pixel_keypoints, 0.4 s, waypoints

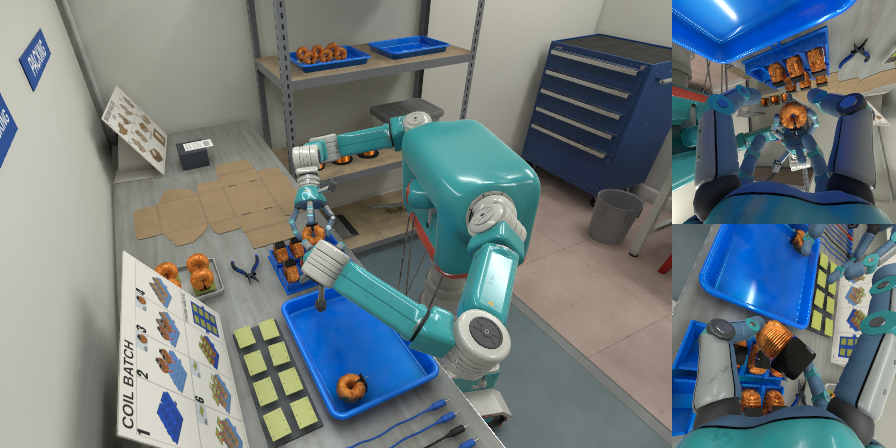R -60 27 1077, 9 97 -23, -100 9 -3, 55, tips 0 -36 123, 95 0 108, 0 33 123, -97 0 107. L -34 88 959, -7 7 99, -74 66 -10, 69, tips 0 41 123, 41 0 123, 0 -41 123, -40 0 123. Base. Camera 1604, -2 -81 -58

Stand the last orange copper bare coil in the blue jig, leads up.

R488434521492500530472497551t500524491i503500497m500467485r499500499 L488587452473616452514593448t500500500i500500500m500500500r500500500 B500500500
